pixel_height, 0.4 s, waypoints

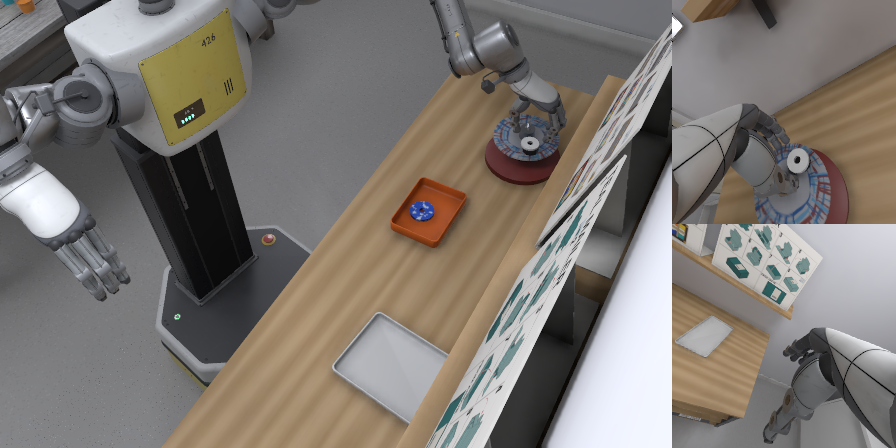R -379 691 511, 0 100 0, 73 0 -68, 104, tips 9 -10 133, 25 112 135, 7 113 135, -11 113 131. L 368 1058 1075, 0 100 0, -93 0 36, 50, tips 13 -17 134, 25 -84 135, 6 -84 135, -11 -84 131. Base. Camera 1187, -6 78 62, 100 7 0

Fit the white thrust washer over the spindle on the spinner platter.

R090253496500500500500 L532133128500500500501t500500500i500500500m500500500r500500500 B500500500
